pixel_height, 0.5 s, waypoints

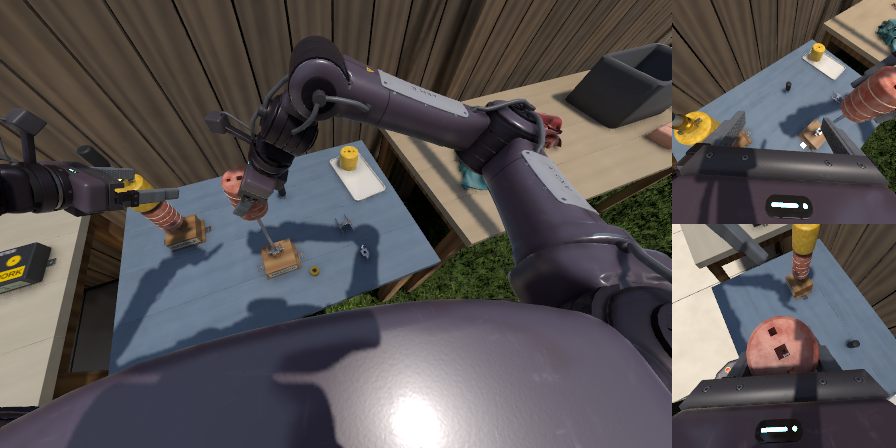R -190 374 291, -60 80 3, 3 -1 100, 69. L -370 341 294, 30 69 65, 91 0 -42, 110. Base. Camera 743, 0 86 51, 100 0 0

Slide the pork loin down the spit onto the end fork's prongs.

R261224246500500493498 L148183402500500500500 B500500500
